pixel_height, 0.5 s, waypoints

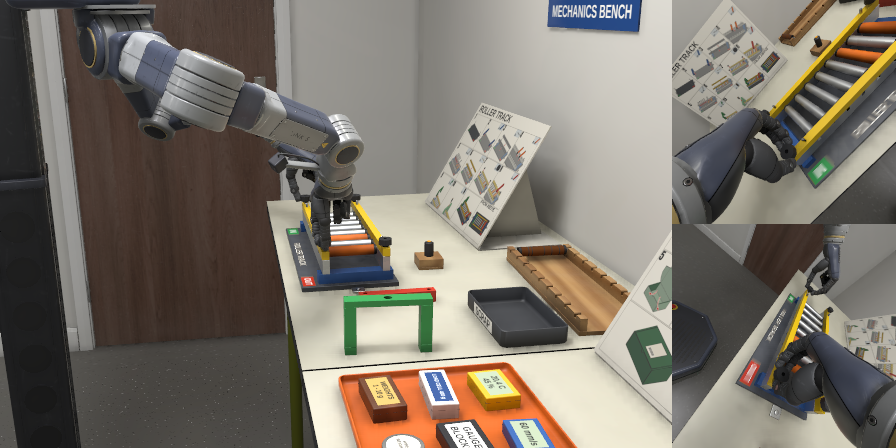R -29 419 1344, 0 100 0, -14 0 99, 17, tips 15 31 124, 24 62 125, 6 63 125, -10 43 56, -22 42 51. L -74 419 1693, 0 100 0, -99 0 12, 17, tips 15 -28 124, 23 -60 125, 6 -58 125, -10 -43 56, -22 -42 51. Base. Camera 511, 0 28 96, 100 2 0

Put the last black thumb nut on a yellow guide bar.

R323240092499546500485t501518494i498491497m500491497r500500500l500500500 L305195091500556500485t503480495i498510497m500509496r500500500l501500501 B500500500
